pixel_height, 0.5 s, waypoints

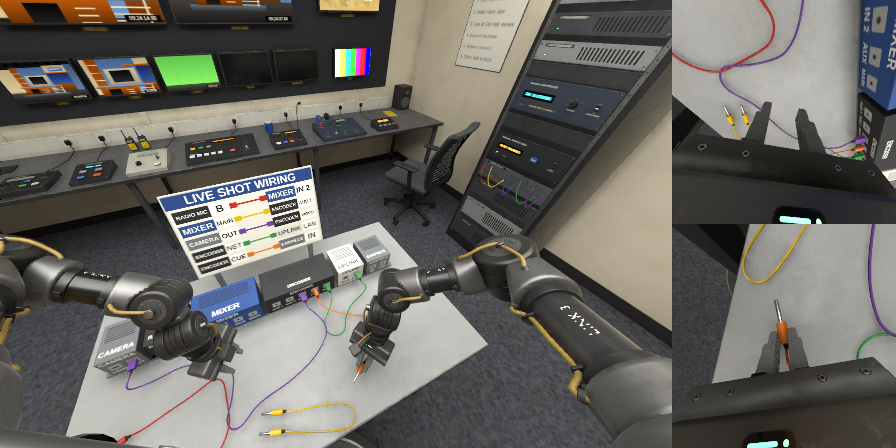R 79 746 211, -21 93 -30, -82 0 57, 13. L -271 669 199, 16 98 7, 18 -10 98, 35. Base. Camera 799, 0 67 74, 100 0 0

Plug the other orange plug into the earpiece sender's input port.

R375352096500572501487 L233359130500500500500 B500500500
